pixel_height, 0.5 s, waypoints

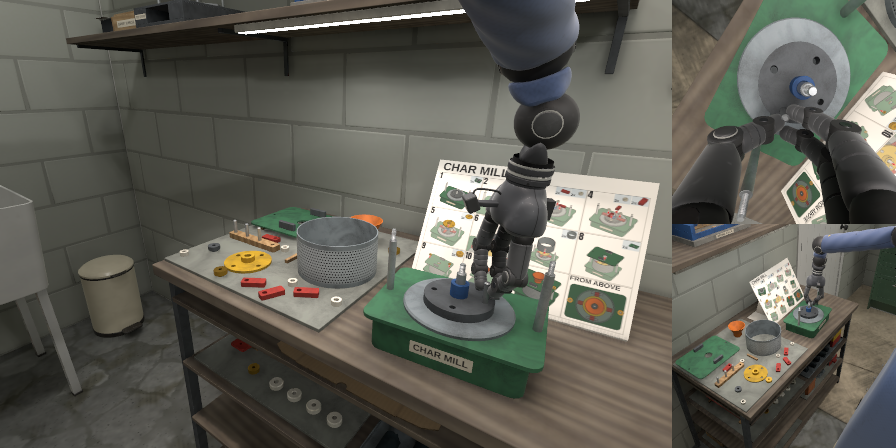R 263 303 540, -7 99 10, 0 -10 100, 0, tips 0 -11 176, 15 12 178, -15 5 175. Base. Camera 433, 0 35 94, 100 -1 0

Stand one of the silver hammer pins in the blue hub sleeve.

R493283130500500500510t500491500i500508500m500509501 B500500500
